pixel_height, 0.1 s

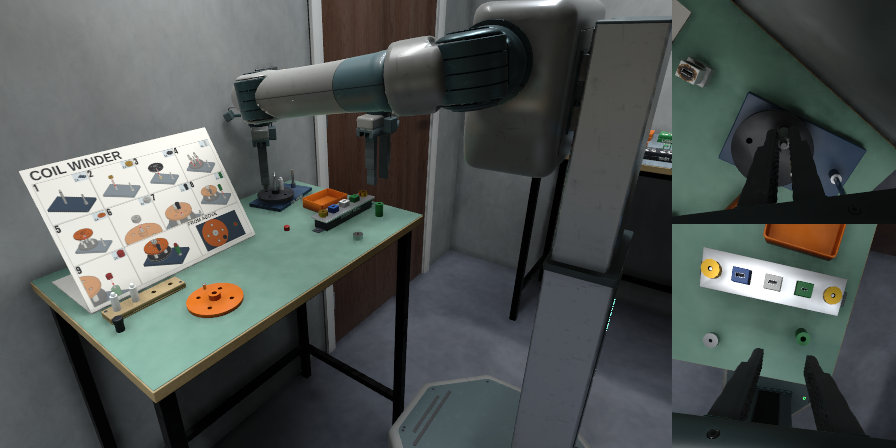R 97 388 1109, 0 100 0, 59 0 81, 48. L -228 444 1275, 0 100 0, -16 0 99, 12. Base. Camera 514, -1 43 90, 100 3 0

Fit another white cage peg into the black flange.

L265181062500500500488
